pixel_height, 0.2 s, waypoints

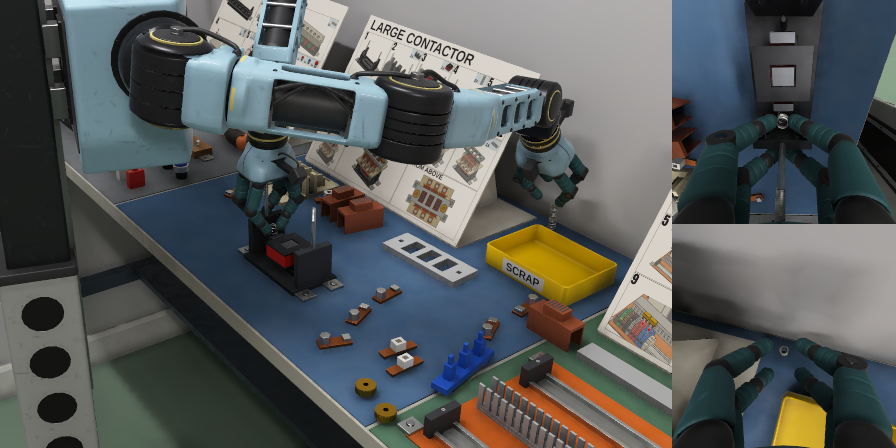R 368 597 1277, 35 82 45, 79 0 -62, 22, tips 19 -19 131, 19 19 131, -19 19 131, -19 -19 131. L -92 621 1189, -3 100 6, -80 1 -60, 9, tips 19 11 131, 19 -14 131, -19 -7 130, -19 7 130. Base. Camera 681, 1 47 88, 100 -3 0

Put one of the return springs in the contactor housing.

R550200059500500500501t500500500i500500500m500500500r500500500 L265218060500500500491t500497499i500504498m500503499r500497499 B500500500
